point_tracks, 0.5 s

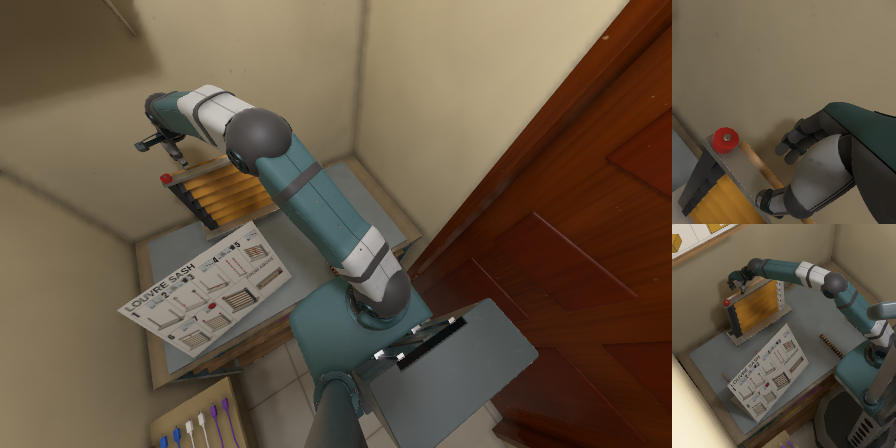R -497 -202 717, -8 57 82, -70 -61 36, 42, tips 15 18 125, 21 75 125, 4 75 126. Base. Camera 1695, 0 -51 -86
0: (158.6, 125.1, 0.619)
1: (184.1, 165.0, 0.706)
2: (175.2, 155.0, 0.728)
3: (0.015, 0.018, 0.125)
4: (0.021, 0.075, 0.125)
5: (0.004, 0.075, 0.126)
base: (0.000, 0.000, 0.000)

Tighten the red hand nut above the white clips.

0: (211.0, 112.5, 0.660)
1: (230.1, 151.1, 0.748)
2: (222.4, 141.3, 0.773)
3: (0.014, 0.018, 0.124)
4: (0.022, 0.076, 0.125)
